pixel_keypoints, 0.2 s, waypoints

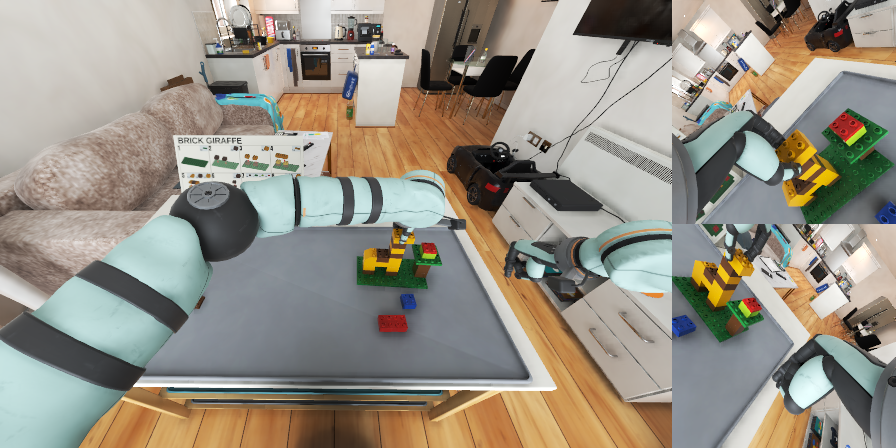R 360 103 469, 0 73 69, -10 -68 72, 0, tips 17 37 68, 14 40 104, 5 37 62. L 158 26 548, 4 74 67, -8 67 -73, 25, tips 12 -21 104, 12 -58 105, 2 -58 104. Base. Head 0 31. Camera 554, 0 -73 -68

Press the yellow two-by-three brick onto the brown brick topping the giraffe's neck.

R708511502t500500500i500501501m500500500 L573454505564523514563509495t501490498i502507498m500504499 B500500500
